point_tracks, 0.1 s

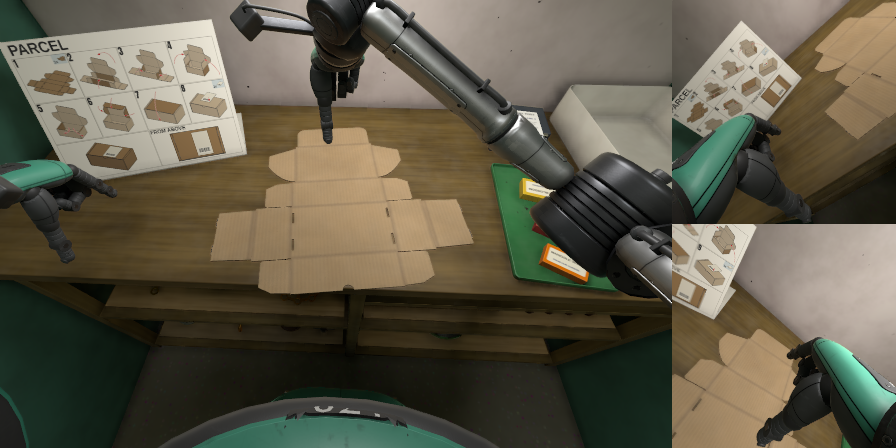R -17 -186 501, -2 58 81, -8 -81 58, 72, tips 15 -12 123, 15 106 124, 6 44 75, -10 40 66, -22 39 60. L -370 -5 448, 1 58 81, -9 81 -58, 72, tips 15 12 123, 15 -106 124, 6 -44 75, -10 -40 66, -21 -39 60. Base. Head 3 50. Camera 540, 0 -58 -82
0: (324.2, 33.9, 0.404)
1: (326.5, 129.5, 0.475)
2: (323.1, 96.9, 0.528)
3: (0.015, -0.012, 0.123)
4: (0.015, 0.106, 0.124)
5: (0.006, 0.044, 0.075)
6: (-0.010, 0.040, 0.066)
7: (-0.022, 0.039, 0.060)
10: (18.9, 159.1, 0.350)
11: (70.4, 245.7, 0.421)
12: (105.1, 196.3, 0.475)
13: (0.015, 0.012, 0.123)
14: (0.015, -0.106, 0.124)
15: (0.006, -0.044, 0.075)
16: (-0.010, -0.040, 0.066)
17: (-0.021, -0.039, 0.060)
base: (0.000, 0.000, 0.000)
head: (0.056, 0.879)

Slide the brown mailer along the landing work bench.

0: (354.7, 67.7, 0.431)
1: (354.0, 153.6, 0.501)
2: (342.5, 120.9, 0.554)
6: (-0.010, 0.040, 0.067)
7: (-0.021, 0.039, 0.060)
10: (94.0, 151.5, 0.389)
11: (130.6, 231.7, 0.461)
12: (157.5, 187.5, 0.513)
16: (-0.010, -0.040, 0.067)
